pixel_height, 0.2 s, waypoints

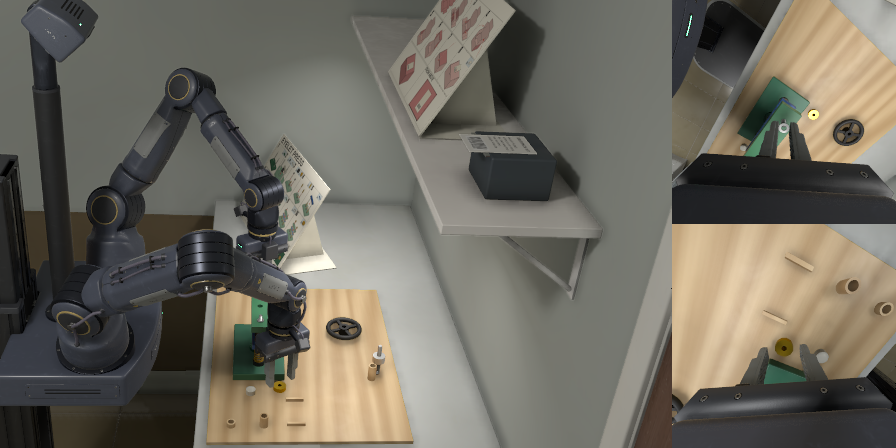R -35 1144 1435, 0 100 0, -82 0 -58, 44. L -98 1011 1618, 0 100 0, 82 0 57, 15. Base. Camera 1190, 4 47 88, 100 -8 0

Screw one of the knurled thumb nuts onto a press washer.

R280377044 L260279178500500500498 B500500500
